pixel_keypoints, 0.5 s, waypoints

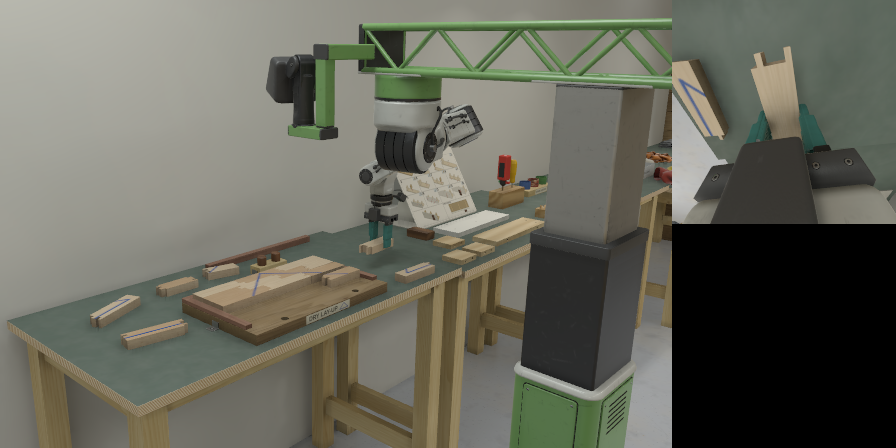R 138 56 2099, -1 96 26, -77 -17 61, 41. Base. Camera 677, 1 -97 -26

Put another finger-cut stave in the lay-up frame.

R544458497550516498537512495 B500500500
